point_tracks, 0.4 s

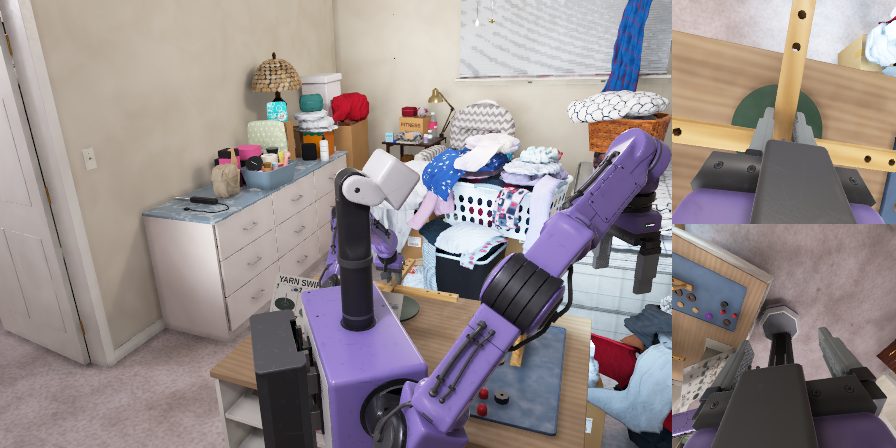R 501 87 929, 6 94 34, 20 33 -92, 94. L 213 203 1927, 24 70 68, 90 10 -43, 29. Base. Camera 1770, -6 -94 -34
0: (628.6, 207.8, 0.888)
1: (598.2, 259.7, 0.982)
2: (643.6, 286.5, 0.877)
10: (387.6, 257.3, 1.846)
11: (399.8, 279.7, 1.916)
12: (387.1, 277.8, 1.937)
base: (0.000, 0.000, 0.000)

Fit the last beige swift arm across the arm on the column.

0: (628.8, 207.8, 0.887)
1: (598.3, 259.8, 0.981)
2: (643.8, 286.6, 0.876)
10: (387.4, 257.3, 1.847)
11: (401.1, 279.9, 1.915)
12: (385.8, 277.7, 1.940)
